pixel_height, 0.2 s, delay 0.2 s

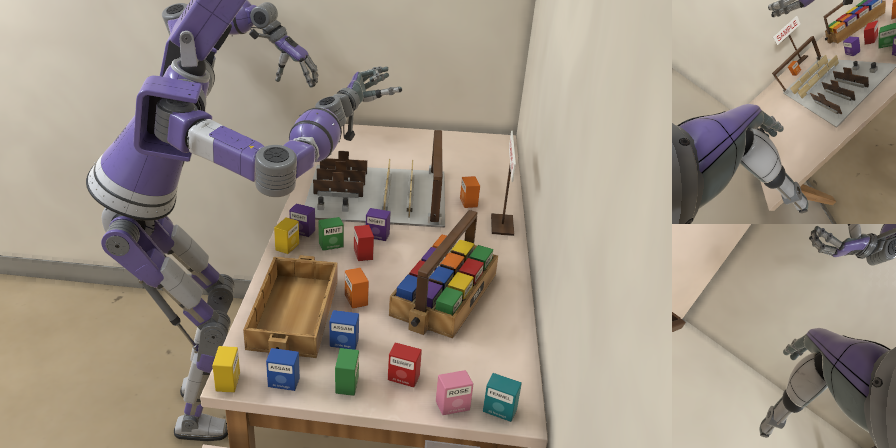R 148 714 1880, 95 -21 24, -25 -4 97, 96, tips 15 -12 123, 24 105 124, 6 106 125, -10 40 66. L -131 839 2211, 0 100 0, -93 0 36, 96, tips 15 12 123, 21 -106 124, 4 -106 125, -13 -107 122. Base. Camera 1064, 0 53 85, 100 0 0

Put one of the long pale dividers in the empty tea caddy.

R410081339543528567500t500500500i499500500m500500500r500500500 L294080225500500500500 B500500500
